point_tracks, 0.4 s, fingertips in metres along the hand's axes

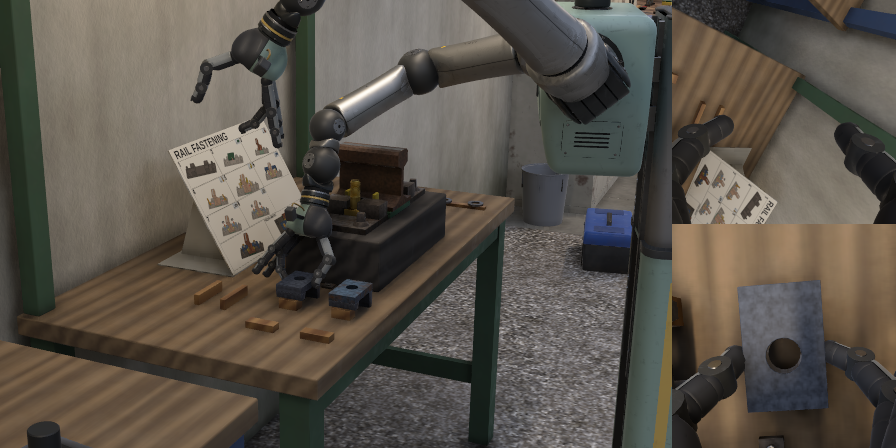R -71 107 2019, -18 98 -10, -91 -12 41, 49, tips 0 -34 145, 23 89 140, 0 33 146, -23 88 141. L -184 -187 1645, -57 76 32, -82 -52 -23, 72, tips 0 46 145, 23 -102 130, 0 -44 147, -23 -102 129. Base. Camera 752, 0 -95 -30
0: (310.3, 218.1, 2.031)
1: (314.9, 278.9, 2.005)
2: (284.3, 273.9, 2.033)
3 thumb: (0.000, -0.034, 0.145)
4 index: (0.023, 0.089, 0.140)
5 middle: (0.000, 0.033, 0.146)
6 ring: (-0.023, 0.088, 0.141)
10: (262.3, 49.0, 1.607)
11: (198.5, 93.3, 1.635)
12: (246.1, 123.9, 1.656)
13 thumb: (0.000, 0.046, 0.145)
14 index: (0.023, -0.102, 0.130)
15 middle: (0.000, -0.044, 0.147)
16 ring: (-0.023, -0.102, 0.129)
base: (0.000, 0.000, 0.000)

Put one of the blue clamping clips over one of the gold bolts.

0: (310.2, 217.1, 2.030)
1: (311.5, 277.5, 2.007)
2: (287.4, 273.6, 2.029)
3 thumb: (0.000, -0.005, 0.135)
4 index: (0.023, 0.081, 0.143)
5 middle: (0.000, -0.011, 0.127)
6 ring: (-0.023, 0.089, 0.140)
10: (262.5, 48.9, 1.607)
11: (198.6, 93.2, 1.635)
12: (246.2, 123.8, 1.656)
13 thumb: (0.000, 0.045, 0.145)
14 index: (0.023, -0.103, 0.129)
16 ring: (-0.023, -0.103, 0.130)
